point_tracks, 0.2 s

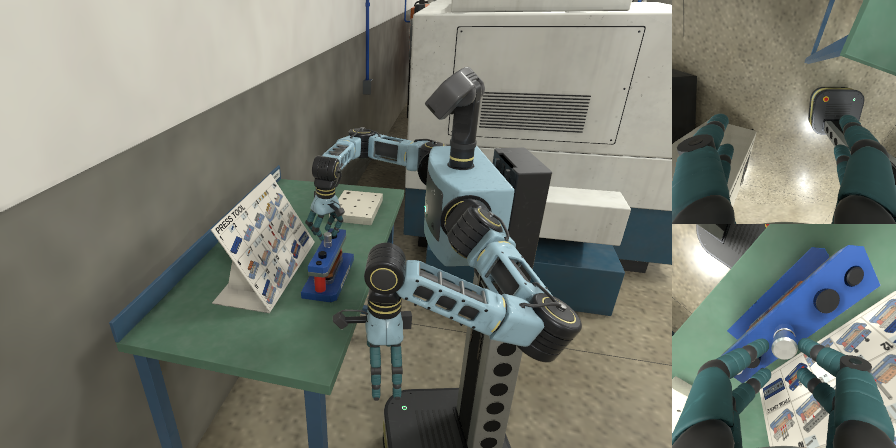R -36 24 1466, -3 84 54, -82 29 -50, 29, tips 18 -23 131, 19 22 131, -19 22 131, -19 -23 131. L 89 269 887, 3 88 47, -1 -47 88, 112, tips 19 66 131, 19 -66 131, -19 -66 131, -19 66 131. Base. Camera 1738, -3 -88 -47
0: (324.3, 197.5, 1.401)
1: (330.1, 228.4, 1.478)
2: (317.1, 233.1, 1.453)
3: (0.018, -0.023, 0.131)
4: (0.019, 0.022, 0.131)
5: (-0.019, 0.022, 0.131)
6: (-0.019, -0.023, 0.131)
10: (383.2, 314.3, 0.831)
11: (378.7, 340.0, 0.946)
12: (385.7, 391.3, 0.829)
13: (0.019, 0.066, 0.131)
14: (0.019, -0.066, 0.131)
15: (-0.019, -0.066, 0.131)
16: (-0.019, 0.066, 0.131)
base: (0.000, 0.000, 0.000)

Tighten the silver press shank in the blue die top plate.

0: (323.7, 197.8, 1.400)
1: (326.8, 228.3, 1.480)
2: (317.4, 234.7, 1.445)
6: (-0.019, -0.022, 0.131)
10: (383.2, 314.1, 0.831)
11: (378.6, 339.9, 0.946)
12: (385.6, 391.1, 0.830)
